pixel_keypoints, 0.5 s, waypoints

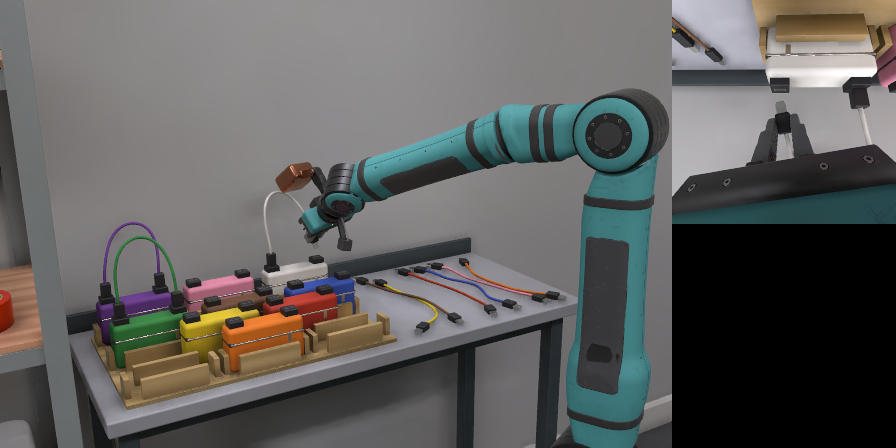R -49 24 1713, -32 43 85, -80 35 -48, 19. Base. Camera 645, -3 -96 -27

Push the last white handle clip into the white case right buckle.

R501501501486521502474524505 B500500500
